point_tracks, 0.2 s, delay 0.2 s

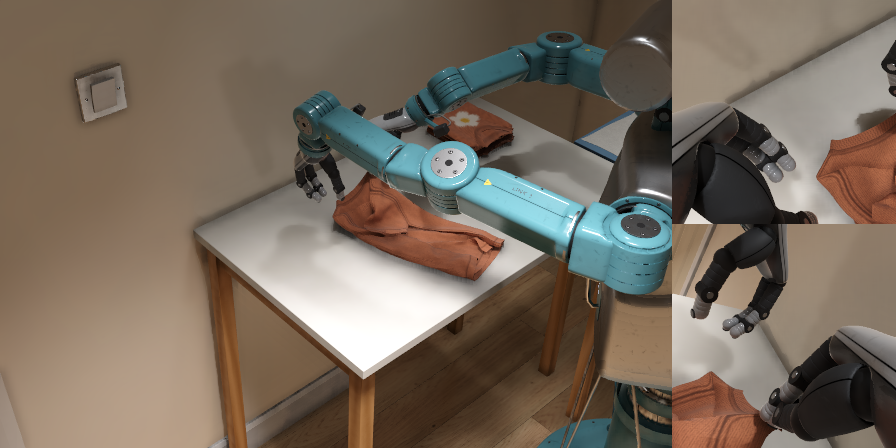R 73 -115 1783, -22 84 50, -97 -25 0, 0, tips 12 46 123, 21 45 124, 1 52 126. L -13 -60 1716, 41 77 49, 68 9 -73, 40, tips 15 -20 124, 21 -74 126, 4 -74 125. Base. Camera 1097, 0 -80 -60
0: (385.9, 113.1, 1.723)
1: (375.9, 167.6, 1.783)
2: (366.4, 165.1, 1.783)
3: (0.012, 0.046, 0.123)
4: (0.021, 0.045, 0.124)
5: (0.001, 0.052, 0.126)
10: (301.9, 142.2, 1.657)
11: (339.0, 193.2, 1.694)
12: (318.3, 191.2, 1.737)
13: (0.015, -0.020, 0.124)
14: (0.021, -0.074, 0.126)
15: (0.004, -0.074, 0.125)
base: (0.000, 0.000, 0.000)

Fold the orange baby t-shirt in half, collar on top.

0: (390.9, 110.4, 1.715)
1: (379.1, 164.9, 1.775)
2: (369.6, 162.2, 1.775)
3: (0.020, 0.082, 0.102)
4: (0.017, 0.023, 0.111)
5: (0.006, 0.037, 0.117)
10: (303.3, 141.6, 1.653)
11: (340.4, 192.3, 1.692)
12: (319.4, 190.0, 1.735)
13: (0.015, -0.019, 0.124)
